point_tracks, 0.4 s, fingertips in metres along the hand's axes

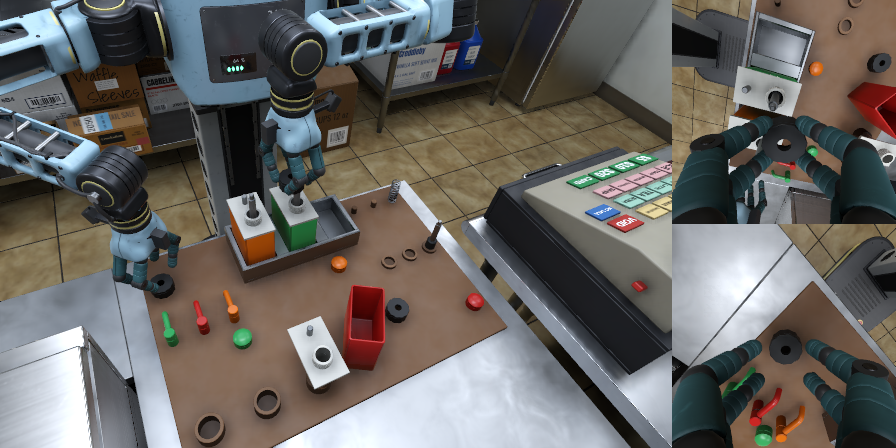R -322 82 730, -8 66 75, 31 -70 64, 40, tips 19 -28 131, 19 28 131, -19 28 131, -19 -28 131. L -73 -77 681, -9 66 75, 67 60 -44, 20, tips 20 18 129, 19 -18 130, -19 -17 130, -19 18 130. Base. Camera 703, 9 -65 -75
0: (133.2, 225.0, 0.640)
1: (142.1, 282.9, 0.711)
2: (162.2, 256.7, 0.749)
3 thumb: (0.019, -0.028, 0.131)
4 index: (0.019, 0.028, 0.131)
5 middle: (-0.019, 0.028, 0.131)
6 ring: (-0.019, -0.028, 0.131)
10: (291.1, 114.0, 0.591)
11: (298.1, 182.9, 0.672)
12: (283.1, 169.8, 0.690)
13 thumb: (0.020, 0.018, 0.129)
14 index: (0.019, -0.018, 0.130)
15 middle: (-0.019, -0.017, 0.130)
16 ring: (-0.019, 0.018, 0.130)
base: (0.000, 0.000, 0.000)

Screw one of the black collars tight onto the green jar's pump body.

0: (133.4, 224.9, 0.640)
1: (142.2, 282.8, 0.711)
2: (162.4, 256.6, 0.749)
10: (297.7, 108.4, 0.612)
11: (300.9, 173.6, 0.696)
12: (291.7, 165.6, 0.707)
13 thumb: (0.019, -0.004, 0.119)
14 index: (0.020, 0.019, 0.106)
15 middle: (-0.018, 0.018, 0.108)
16 ring: (-0.018, -0.018, 0.108)
